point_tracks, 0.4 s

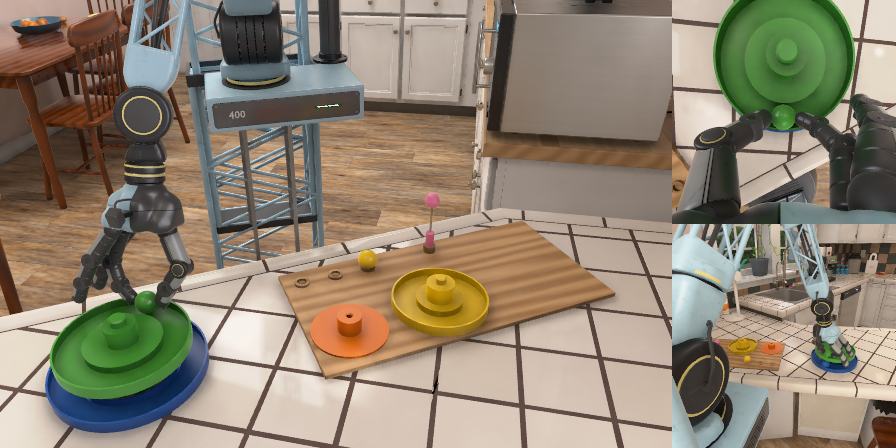R -302 108 898, -6 98 20, -98 -10 17, 30, tips 0 -28 175, 30 95 177, 0 25 178, -30 100 174. Camera 1455, -2 -86 -51
0: (144.3, 217.2, 0.875)
1: (159.2, 293.3, 0.894)
2: (130.2, 289.6, 0.902)
3: (0.000, -0.028, 0.175)
4: (0.030, 0.095, 0.177)
5: (0.000, 0.025, 0.178)
6: (-0.030, 0.100, 0.174)

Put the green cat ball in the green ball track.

0: (144.4, 218.4, 0.876)
1: (160.4, 294.5, 0.895)
2: (129.5, 290.6, 0.904)
3: (0.000, -0.031, 0.175)
5: (0.000, 0.027, 0.177)
6: (-0.030, 0.101, 0.174)
